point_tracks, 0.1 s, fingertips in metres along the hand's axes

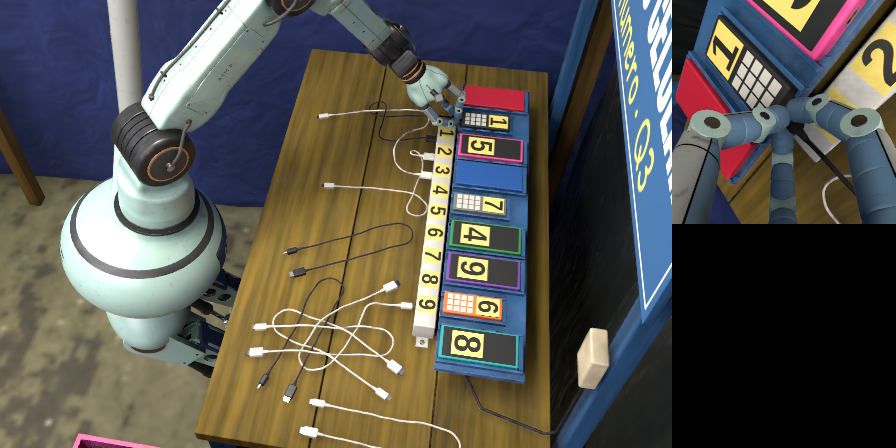R 271 -244 1644, 67 52 52, -73 33 60, 2, tips 0 -4 142, 10 5 145, -12 5 145. Base. Camera 1232, -1 -62 -78
0: (423.0, 81.7, 1.581)
1: (459.4, 112.9, 1.637)
2: (451.2, 117.1, 1.651)
3 thumb: (0.000, -0.004, 0.142)
4 index: (0.010, 0.005, 0.145)
5 middle: (-0.012, 0.005, 0.145)
base: (0.000, 0.000, 0.000)

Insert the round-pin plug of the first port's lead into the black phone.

0: (425.2, 83.2, 1.580)
1: (461.6, 114.6, 1.636)
2: (453.7, 118.6, 1.649)
3 thumb: (0.000, 0.002, 0.138)
4 index: (-0.011, -0.005, 0.131)
5 middle: (0.011, -0.005, 0.130)
